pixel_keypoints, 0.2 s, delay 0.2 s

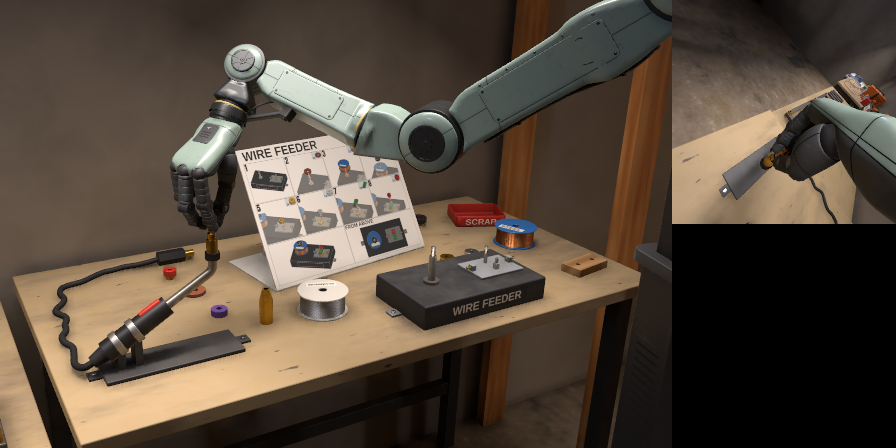R -207 -6 1262, -2 94 35, -58 28 -77, 1, tips 19 43 148, 31 63 150, 8 64 149, -13 49 74. Base. Camera 675, 2 -94 -35

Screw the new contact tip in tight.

R371388500379492495369494504t502511497i499495499m500498499r500501496 B500500500
